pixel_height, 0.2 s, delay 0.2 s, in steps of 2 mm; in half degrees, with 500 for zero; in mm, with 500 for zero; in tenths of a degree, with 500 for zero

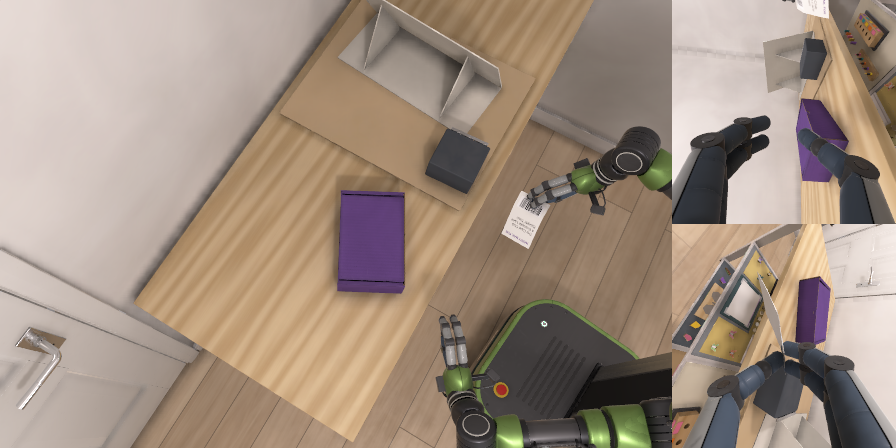R 452 1195 480, -80 57 -18, -56 -82 -12, 0, tips 0 -8 144, 12 6 146, -12 6 146. L 229 1194 196, -12 0 99, 0 100 0, 30, tips 0 24 145, 12 -23 147, -12 -23 146. Base. Camera 2144, 0 94 33, 100 0 0

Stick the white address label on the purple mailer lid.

R535200475500500500500t500506497i500493497m500494498 L445325474500500500501t500500500i500500500m500500500 B495614379
